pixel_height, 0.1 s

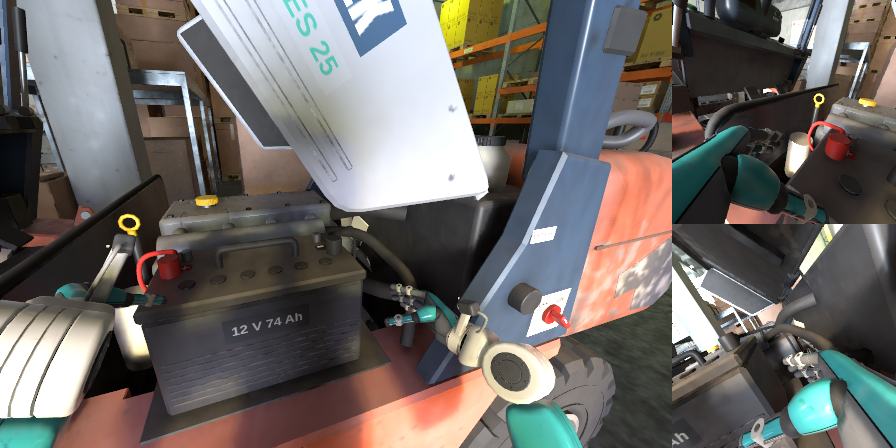R 86 253 339, -95 10 29, 28 -6 96, 63, tips 10 -8 81, 14 69 82, 3 70 83, -8 70 80, -19 69 68. L -237 183 261, 11 49 86, 98 7 -16, 63, tips 10 8 81, 14 -69 82, 3 -70 83, -8 -70 80, -19 -69 68. Head -20 20. Camera 392, 0 35 94, 100 0 0

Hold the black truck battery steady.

R382295144500505516500 L140277214510490493500 E500500
